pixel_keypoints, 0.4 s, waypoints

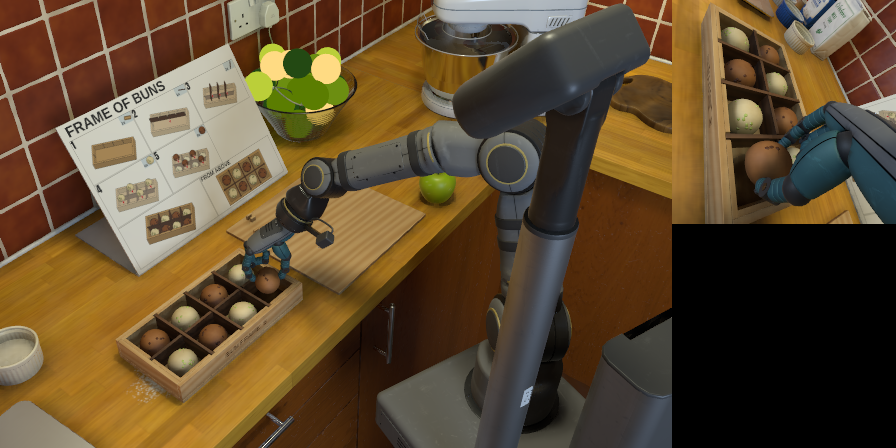R -120 88 1248, 0 77 63, -99 7 -9, 24, tips 13 14 104, 13 63 105, 5 37 56. Base. Camera 927, 0 -77 -63

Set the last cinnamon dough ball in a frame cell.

R427516516440593515422595516t500503500i500498500m500500500 B500500500
